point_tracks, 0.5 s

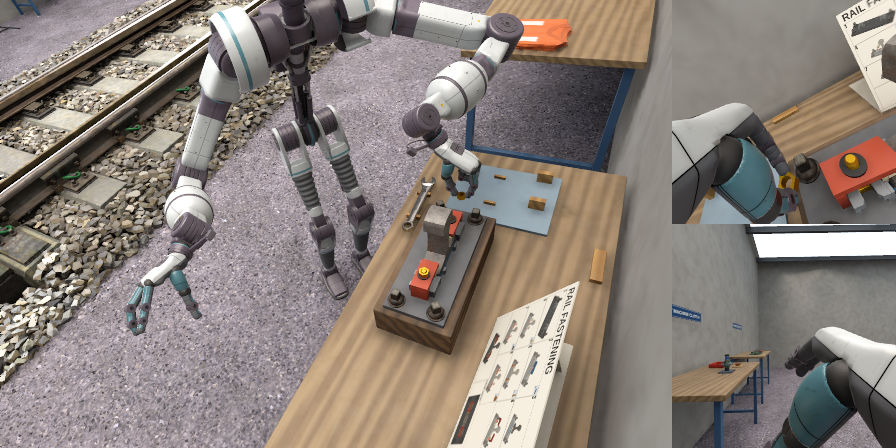R -411 235 1049, 25 96 -14, -70 8 -71, 119, tips 21 -14 152, 30 130 154, 6 130 155. L 379 -96 1281, 21 74 64, -88 -14 46, 9, tips 22 -36 153, 24 -75 154, 9 -55 78. Base. Camera 1112, -17 -68 -71
0: (158.6, 270.9, 1.065)
1: (194.2, 312.2, 1.098)
2: (138.7, 325.5, 0.999)
3: (0.021, -0.014, 0.152)
4: (0.030, 0.130, 0.154)
5: (0.006, 0.130, 0.155)
10: (460.4, 157.4, 1.204)
11: (456.5, 190.3, 1.287)
12: (466.3, 191.4, 1.274)
13: (0.022, -0.036, 0.153)
14: (0.024, -0.075, 0.154)
15: (0.009, -0.055, 0.078)
base: (0.000, 0.000, 0.000)

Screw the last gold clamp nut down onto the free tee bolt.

0: (158.3, 271.3, 1.066)
1: (194.0, 312.5, 1.099)
2: (138.6, 326.0, 1.000)
10: (451.8, 174.8, 1.142)
11: (447.4, 206.9, 1.229)
12: (454.6, 206.4, 1.226)
13: (0.023, -0.046, 0.150)
14: (0.025, -0.065, 0.151)
